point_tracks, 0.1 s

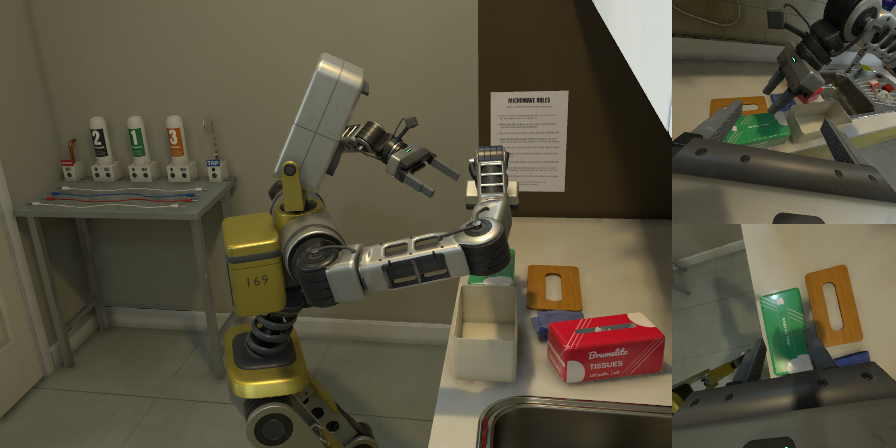R 357 -4 1707, 18 60 77, 97 2 -25, 52. L 242 -94 1720, 76 54 -35, -59 35 -73, 110. Base. Camera 881, -8 -92 -38
0: (490.9, 187.6, 1.614)
1: (475.9, 221.1, 1.716)
2: (508.5, 221.8, 1.698)
10: (399.3, 155.2, 1.762)
11: (426.7, 191.0, 1.672)
12: (454.3, 173.2, 1.767)
base: (0.000, 0.000, 0.000)

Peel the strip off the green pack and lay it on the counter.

0: (490.9, 187.7, 1.614)
1: (467.1, 221.0, 1.721)
2: (517.6, 222.1, 1.693)
10: (403.4, 158.7, 1.770)
11: (435.4, 193.1, 1.699)
12: (453.3, 180.8, 1.766)
